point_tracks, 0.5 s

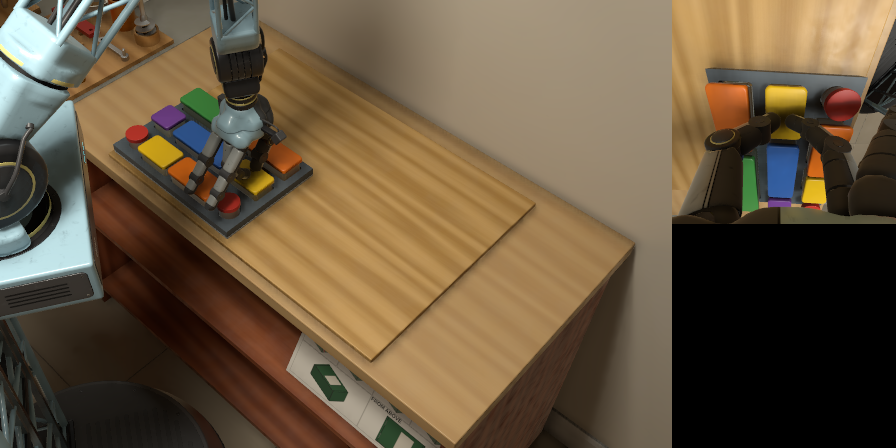R -173 -115 1634, 0 64 76, -68 56 -47, 5, tips 0 -16 175, 30 128 154, 0 12 177, -30 127 155. Base. Camera 1243, 2 -66 -75
0: (243.4, 121.7, 1.543)
1: (253.0, 162.6, 1.640)
2: (244.0, 169.2, 1.629)
3: (0.000, -0.016, 0.175)
4: (0.030, 0.128, 0.154)
5: (0.000, 0.012, 0.177)
6: (-0.030, 0.127, 0.155)
base: (0.000, 0.000, 0.000)

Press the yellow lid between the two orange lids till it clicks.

0: (235.5, 123.5, 1.514)
1: (244.9, 165.9, 1.611)
2: (235.6, 172.4, 1.598)
3: (0.000, -0.017, 0.176)
5: (0.000, 0.011, 0.178)
6: (-0.030, 0.128, 0.154)
